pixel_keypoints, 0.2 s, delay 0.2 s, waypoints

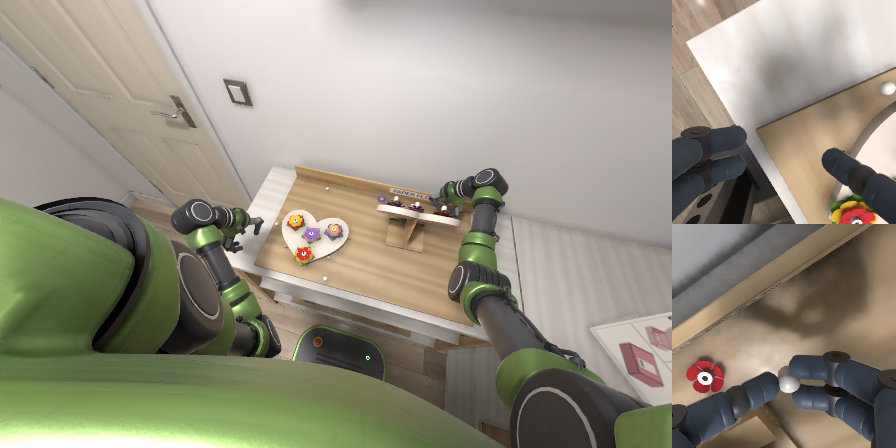R 419 -49 911, 1 50 87, 74 58 -34, 7, tips 0 -11 129, 12 12 131, -12 12 130. L -302 55 782, 0 51 86, 72 -60 35, 53, tips 0 36 133, 12 -34 134, -12 -35 135. Base. Camera 811, 0 -51 -86

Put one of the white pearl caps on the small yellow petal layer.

R584423431573453439577456444t500501500i500498499m500498499 L398495501422512503401533499t500500500i500500500m500500500 B500499500
